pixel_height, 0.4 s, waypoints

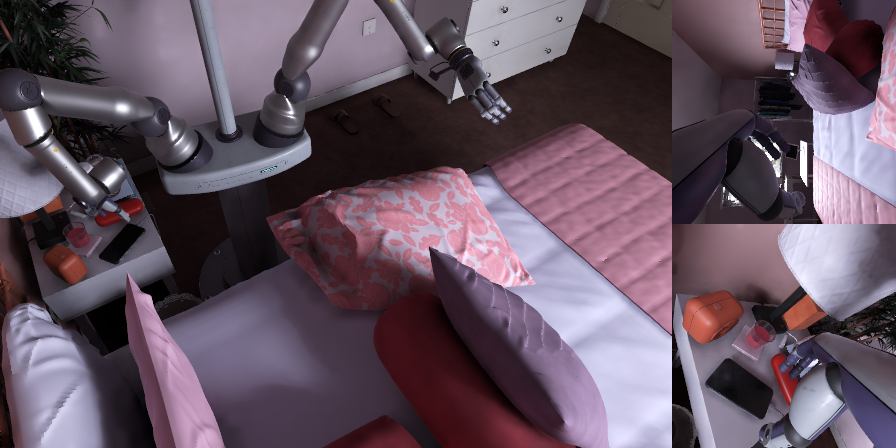R -671 1109 973, 15 98 12, -89 8 45, 75, tips 17 6 137, 27 97 138, 6 98 138, -16 97 134. L 413 794 1049, 74 61 -28, 16 24 96, 56, tips 17 -15 137, 26 -88 137, 6 -88 138, -15 -88 133. Camera 1264, 0 77 64, 100 1 0

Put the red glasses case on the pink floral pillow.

R112207111506541523501t500499500i500501500m500500500r500500500 L496110470499499499499t500500500i500500500r500501501
